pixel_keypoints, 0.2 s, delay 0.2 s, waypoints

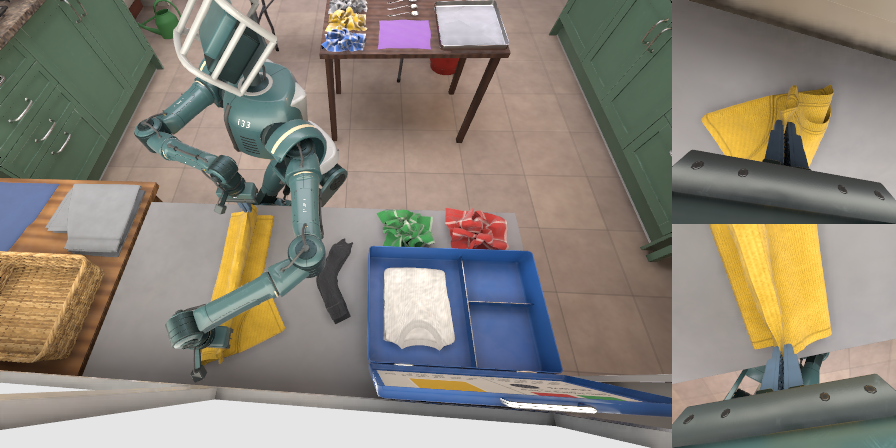R -296 -52 1008, 5 47 88, -100 -4 8, 3. L -312 317 819, 3 46 89, -100 -4 5, 4. Base. Camera 1725, -5 -46 -89

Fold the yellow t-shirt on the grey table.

R399445500412475500409475500 L366664500382672500388673500 B437555499
